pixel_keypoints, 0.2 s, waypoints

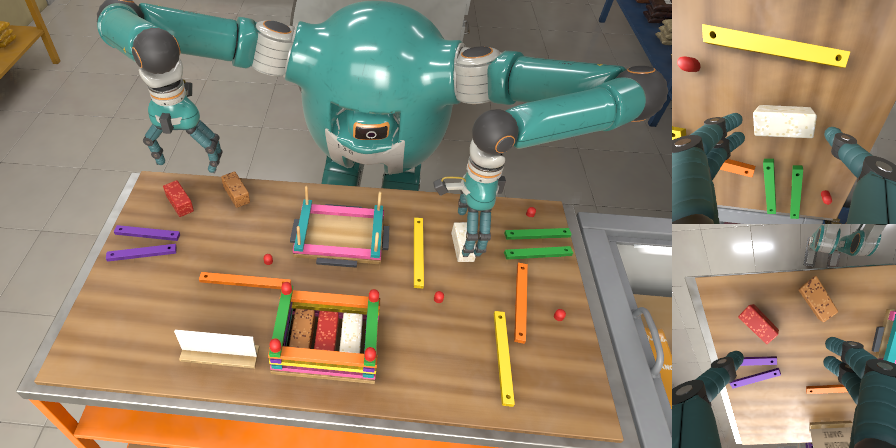R -292 -125 1034, 0 67 74, 99 8 -7, 90, tips 0 -54 145, 12 53 147, -12 52 146. L 256 9 1029, 0 68 74, -1 -74 68, 90, tips 0 54 145, 12 -53 147, -12 -52 147. Base. Camera 839, 0 -67 -74

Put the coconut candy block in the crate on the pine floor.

R337328500t500500500i500500499m500500500 L641445508625484503633539512t500490500i500505500m500504500
